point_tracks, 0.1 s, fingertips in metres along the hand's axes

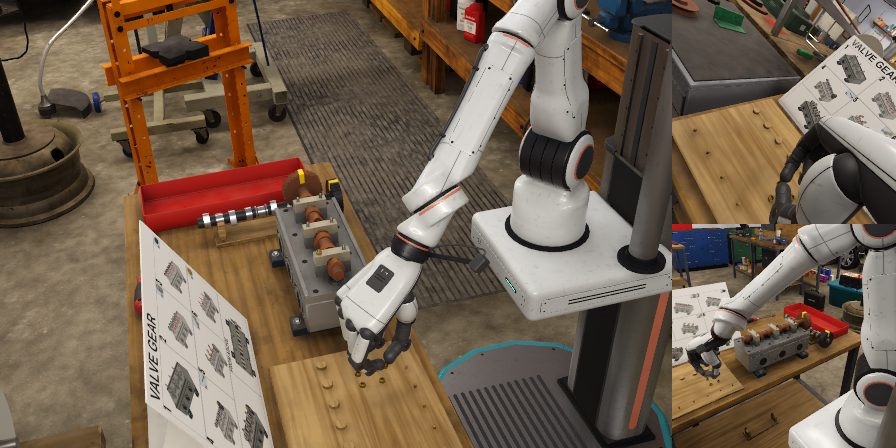R 78 233 1258, 6 82 57, -79 39 -48, 0, tips 24 54 155, 26 79 157, 9 62 99, -14 58 88, -31 57 80. Base. Camera 958, -5 -83 -56
0: (380.3, 308.9, 1.189)
1: (386.5, 360.7, 1.263)
2: (377.4, 366.5, 1.253)
3 thumb: (0.024, 0.054, 0.155)
4 index: (0.026, 0.079, 0.157)
5 middle: (0.009, 0.062, 0.099)
6 ring: (-0.014, 0.058, 0.088)
7 little: (-0.031, 0.057, 0.080)
base: (0.000, 0.000, 0.000)

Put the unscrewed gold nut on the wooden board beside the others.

0: (383.0, 319.1, 1.191)
1: (388.8, 370.9, 1.264)
2: (379.1, 376.2, 1.255)
3 thumb: (0.024, 0.056, 0.154)
4 index: (0.026, 0.077, 0.156)
6 ring: (-0.015, 0.058, 0.088)
7 little: (-0.030, 0.057, 0.080)
